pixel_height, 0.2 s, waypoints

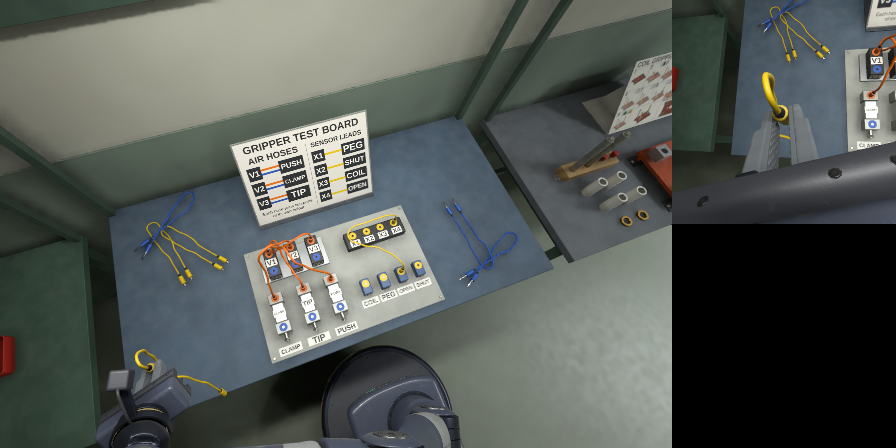R -287 627 -13, -36 78 52, 82 -1 57, 12. Base. Camera 1086, 3 92 39, 100 -3 0

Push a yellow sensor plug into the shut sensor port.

R151370456500500500488 B497496500
